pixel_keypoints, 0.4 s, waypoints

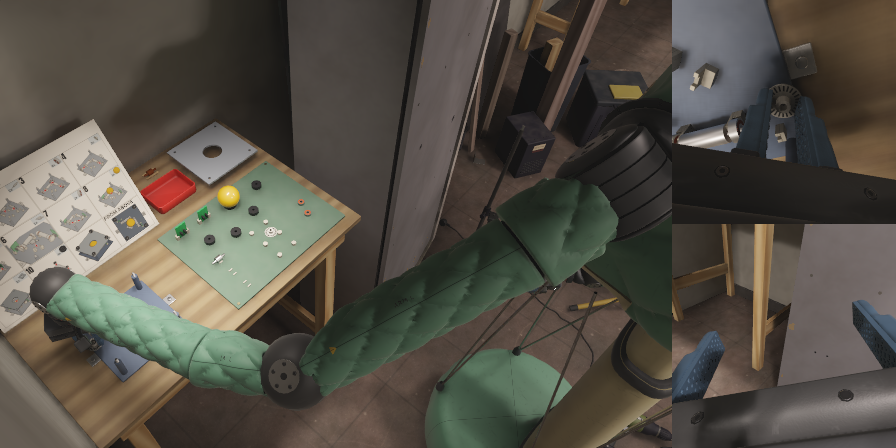R 513 122 1575, -98 -6 20, 12 -94 32, 110. L -527 254 1192, -2 62 78, -95 24 -22, 21. Base. Camera 1983, 3 -63 -78

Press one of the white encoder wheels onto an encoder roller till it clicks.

R721567501677595500677530500 L238632500252675502262671498 B500500500
